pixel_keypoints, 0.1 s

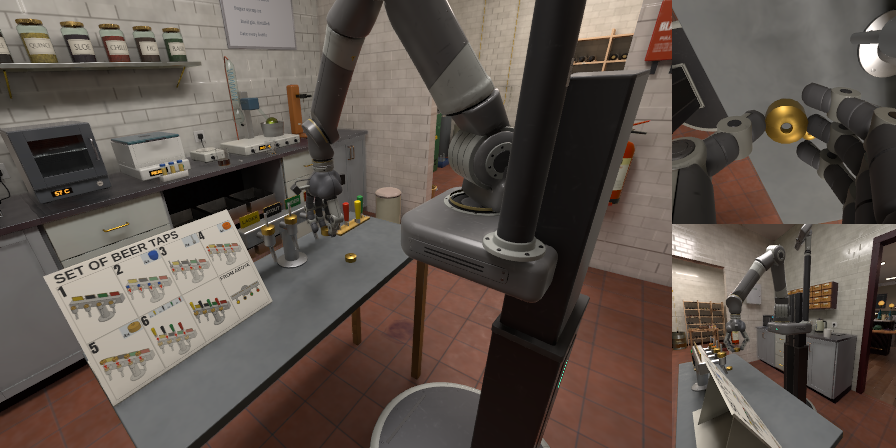R -25 7 959, 5 91 42, -50 -34 80, 35, tips 0 -28 175, 30 24 177, 0 30 178, -30 25 177. Base. Camera 1392, -6 -91 -42

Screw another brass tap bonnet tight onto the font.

R487433497495493509484489486t500505498i500501500m500493498r500500500 B500500500
